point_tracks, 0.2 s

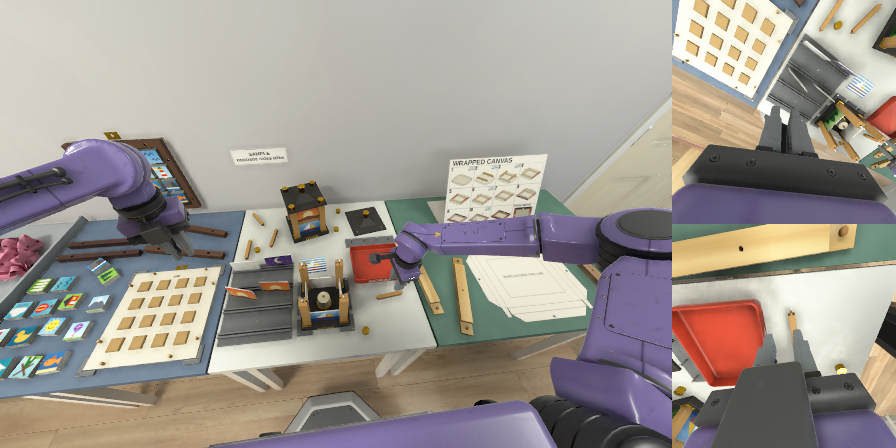R 191 180 701, 0 67 74, 21 73 -66, 27. L -334 58 488, 0 67 74, 88 -35 31, 14. Base. Camera 701, 0 -67 -74
0: (404.8, 259.2, 0.612)
1: (393.1, 273.8, 0.717)
2: (398.9, 287.2, 0.686)
10: (147.5, 209.9, 0.399)
11: (190.1, 246.6, 0.493)
12: (173.1, 252.5, 0.482)
base: (0.000, 0.000, 0.000)

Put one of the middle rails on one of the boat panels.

0: (401.3, 264.2, 0.615)
1: (390.1, 278.0, 0.719)
2: (395.7, 291.6, 0.688)
10: (147.6, 210.0, 0.399)
11: (190.1, 246.6, 0.493)
12: (173.1, 252.5, 0.483)
